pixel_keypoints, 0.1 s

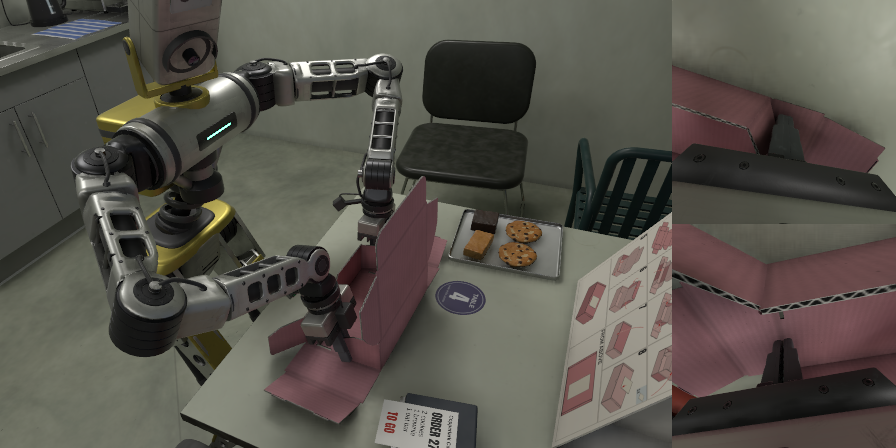R 20 241 966, 32 83 44, 43 -55 72, 3. L 90 78 1181, 1 86 50, 42 -46 78, 0. Base. Camera 1521, -6 -82 -58

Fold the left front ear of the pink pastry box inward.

R489623507507701509511691505 L543498470540563475535571469 B500500500
